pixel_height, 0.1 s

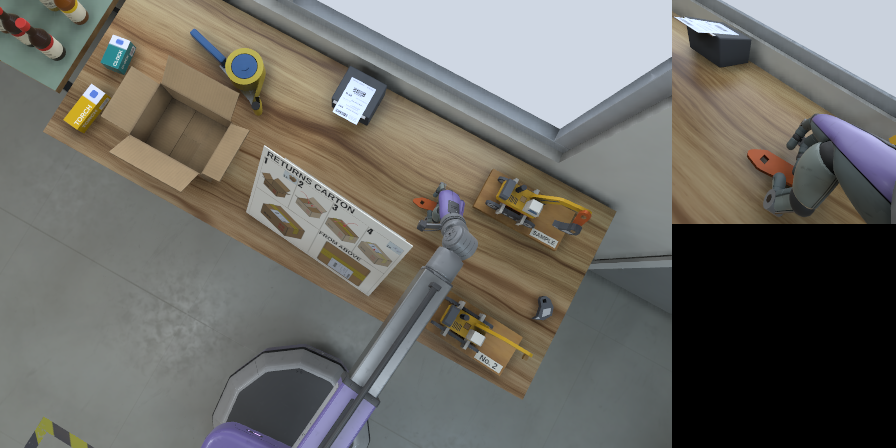R 277 1395 201, -25 97 6, 32 3 95, 19, tips 17 22 105, 17 75 105, 6 36 87, -8 31 78, -18 33 70. Base. Camera 1416, 1 99 10, 100 -1 0

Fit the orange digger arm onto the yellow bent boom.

R430204016500500500499t499500500m500500500r500500500l500500500 B500500500
